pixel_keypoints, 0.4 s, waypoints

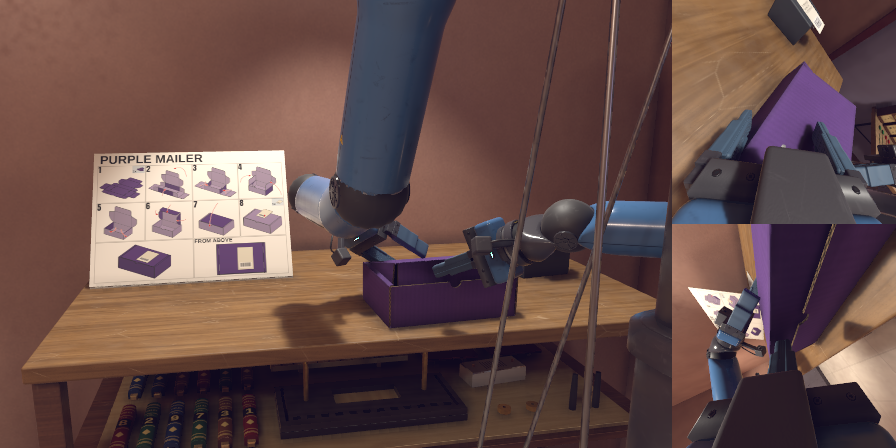R 179 75 970, -67 32 67, 34 93 -11, 0. L 131 62 1112, 80 51 31, 52 -33 -79, 87. Base. Camera 380, 0 -98 -21

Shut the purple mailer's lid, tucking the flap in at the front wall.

R674532480608556482613573482 L518503496583545495552559497 B500500500
